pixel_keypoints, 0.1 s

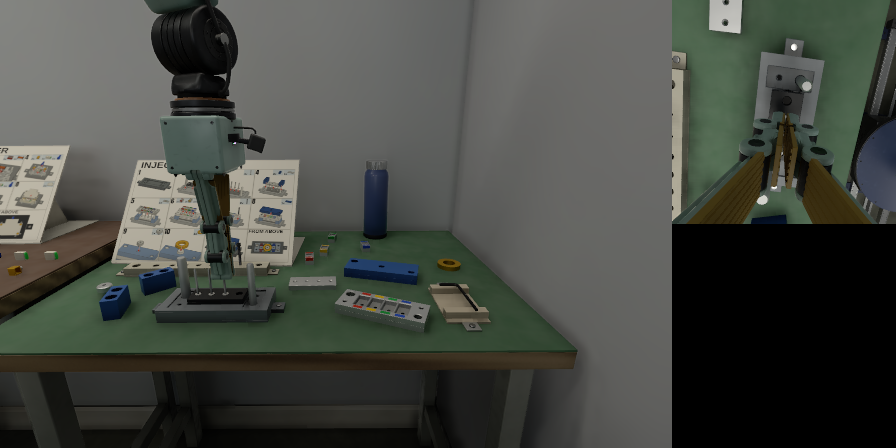R -193 71 560, 1 96 28, 0 28 -96, 1. Base. Camera 1089, -1 -96 -28

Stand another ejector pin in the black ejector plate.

R378458500389555513382567487
